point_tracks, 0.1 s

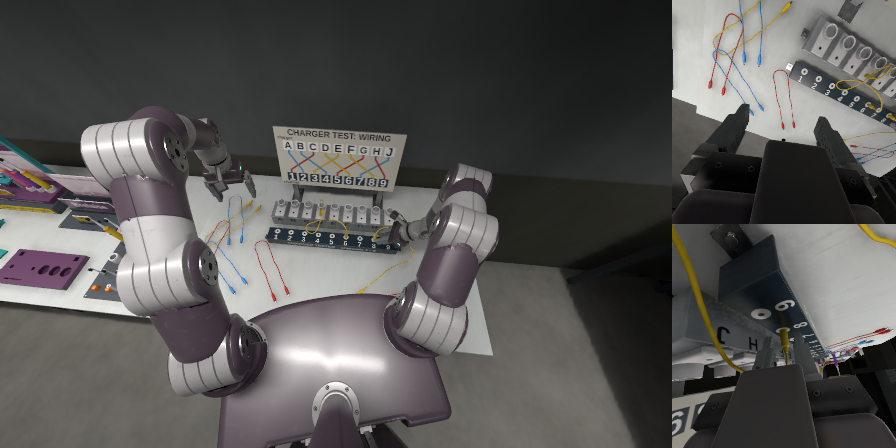R 181 57 944, -62 20 76, -37 78 -50, 28. L -317 -94 730, 0 53 85, 99 -13 8, 94. Base. Camera 905, 0 -53 -85
0: (403.3, 231.8, 0.853)
1: (380.4, 232.1, 0.957)
2: (377.2, 241.5, 0.932)
10: (219.7, 165.8, 0.628)
11: (254.0, 191.5, 0.735)
12: (217.5, 195.8, 0.725)
base: (0.000, 0.000, 0.000)

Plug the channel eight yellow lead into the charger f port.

0: (409.0, 230.5, 0.822)
1: (385.0, 232.2, 0.926)
2: (380.9, 240.6, 0.899)
10: (219.6, 165.9, 0.628)
11: (253.9, 191.6, 0.734)
12: (217.3, 195.9, 0.725)
